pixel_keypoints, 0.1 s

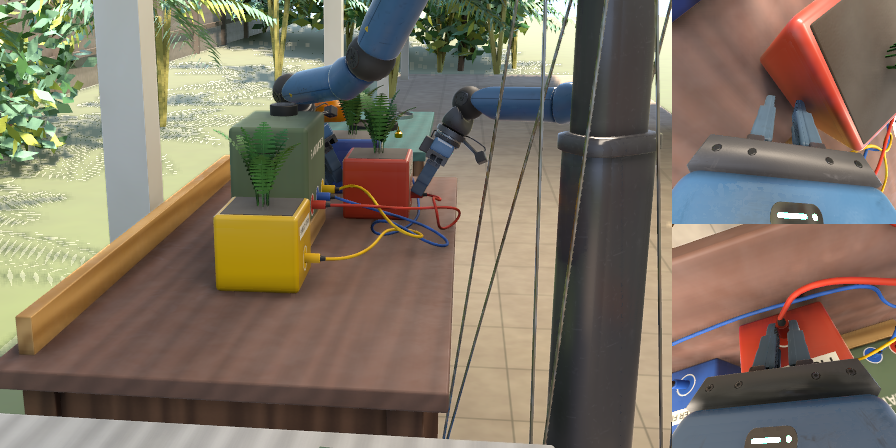R 188 -80 2149, -49 86 15, -14 10 -99, 16. L -4 -108 2172, 46 86 21, 54 -8 -84, 27. Base. Camera 1361, -1 -97 -26

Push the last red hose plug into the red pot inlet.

R599374499569438498569440506 L481369499514433497501438500 B500500500
